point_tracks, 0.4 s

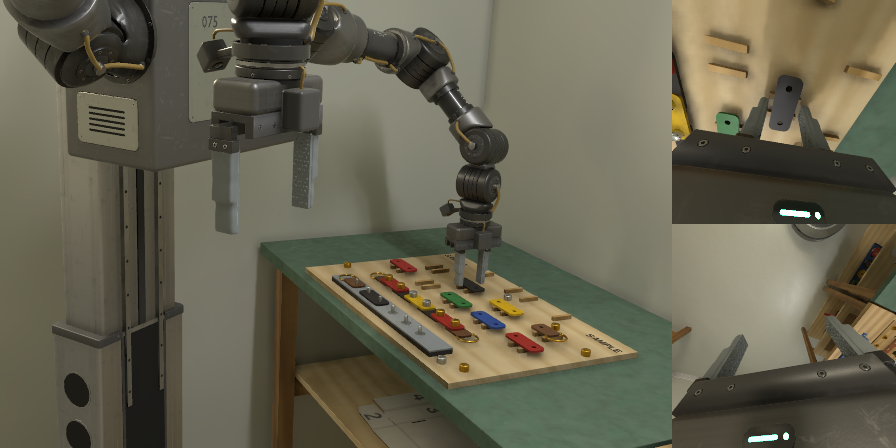R -65 -16 812, -5 96 27, 52 -20 83, 110. L 286 116 1847, -5 96 26, 91 -7 40, 43. Base. Camera 627, 5 -96 -27
0: (269.4, 76.6, 0.780)
1: (222.8, 219.5, 0.758)
2: (304.2, 193.4, 0.865)
10: (473.8, 223.4, 1.816)
11: (481.2, 276.2, 1.860)
12: (456.2, 278.9, 1.835)
base: (0.000, 0.000, 0.000)

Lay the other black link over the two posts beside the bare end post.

0: (269.2, 76.6, 0.780)
1: (222.6, 219.5, 0.757)
2: (304.0, 193.4, 0.865)
10: (474.0, 225.6, 1.816)
11: (481.4, 278.3, 1.861)
12: (456.5, 281.0, 1.835)
